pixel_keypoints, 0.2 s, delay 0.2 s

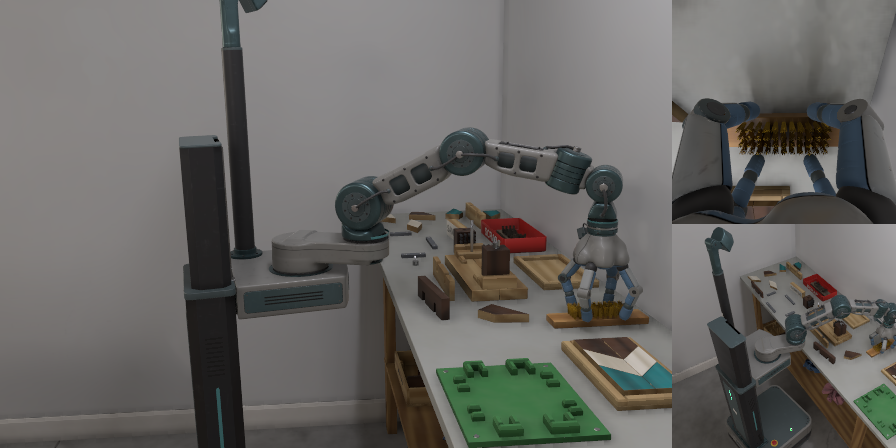R 549 173 1441, 3 97 23, 74 13 -66, 90, tips 0 -55 157, 53 0 157, 0 54 157, -53 0 157. Base. Camera 1407, -3 -97 -22

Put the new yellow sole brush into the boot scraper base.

R761552503732625504786642502t500497500i504500500m500504500r496500500 B500500500
